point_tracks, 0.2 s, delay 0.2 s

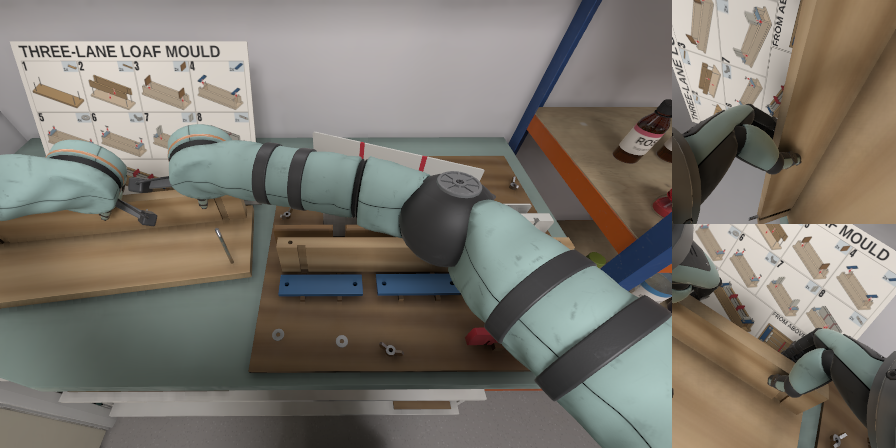R -239 -47 552, -30 60 74, -13 -80 59, 16, tips 13 26 104, 17 53 106, 3 56 102. L -406 -29 540, -55 57 61, 14 79 -60, 15, tips 12 -24 105, 18 -51 105, 3 -51 106. Base. Head 0 40. Camera 466, 0 -65 -76
0: (202.8, 145.4, 0.463)
1: (202.9, 204.6, 0.541)
2: (205.3, 190.0, 0.562)
3: (0.013, 0.026, 0.104)
4: (0.017, 0.053, 0.106)
5: (0.003, 0.056, 0.102)
10: (114.3, 160.3, 0.466)
11: (104.6, 214.5, 0.530)
12: (110.6, 199.7, 0.551)
13: (0.012, -0.024, 0.105)
14: (0.018, -0.051, 0.105)
15: (0.003, -0.051, 0.106)
base: (0.000, 0.000, 0.000)
head: (0.000, 0.699)

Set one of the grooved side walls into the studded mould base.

0: (202.8, 145.6, 0.463)
1: (202.6, 207.0, 0.539)
2: (205.6, 188.3, 0.566)
3: (0.013, 0.020, 0.104)
4: (0.017, 0.059, 0.106)
5: (0.003, 0.062, 0.103)
10: (114.5, 160.5, 0.467)
11: (104.1, 216.6, 0.528)
12: (111.5, 198.2, 0.554)
13: (0.013, -0.018, 0.105)
14: (0.019, -0.056, 0.105)
15: (0.002, -0.058, 0.106)
head: (-0.001, 0.699)
